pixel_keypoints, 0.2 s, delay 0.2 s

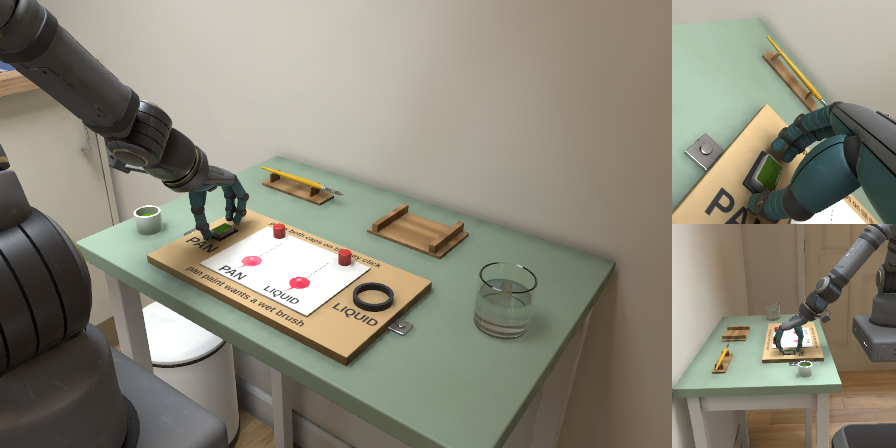R -170 -1 878, 5 84 54, 60 -46 66, 40, tips 13 10 105, 21 63 105, 6 63 106. Base. Camera 1248, 1 -88 -47

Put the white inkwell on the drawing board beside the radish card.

R337339496339466491361442496t500505500i499501500m500500500 B500500500
